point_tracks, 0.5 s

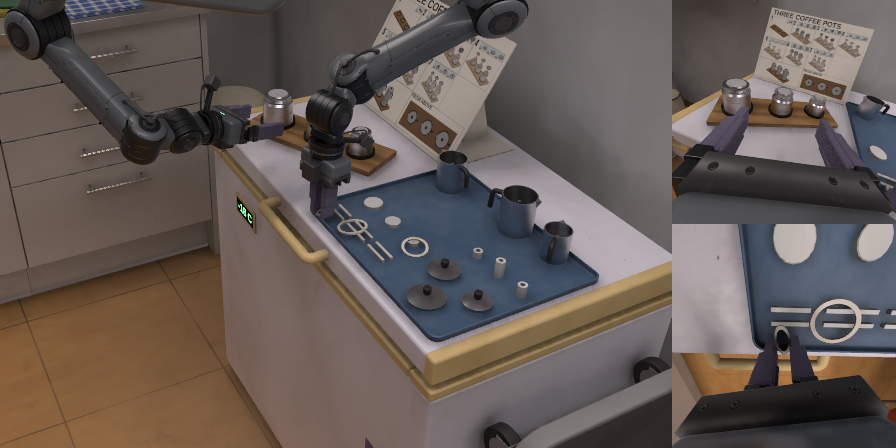R -27 -32 1676, -7 83 55, 65 45 -61, 20. L -155 -216 1774, 69 -18 70, 70 42 -58, 94. Base. Camera 951, 3 -82 -57
0: (325.2, 153.3, 1.610)
1: (314.6, 202.4, 1.688)
2: (327.8, 211.6, 1.664)
10: (214.9, 125.3, 1.690)
11: (278.5, 129.0, 1.741)
12: (242.9, 109.9, 1.807)
base: (0.000, 0.000, 0.000)

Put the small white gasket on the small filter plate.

0: (328.1, 135.9, 1.603)
1: (318.4, 186.7, 1.679)
2: (329.5, 194.2, 1.658)
10: (214.9, 125.1, 1.690)
11: (278.5, 129.0, 1.741)
12: (242.9, 109.9, 1.807)
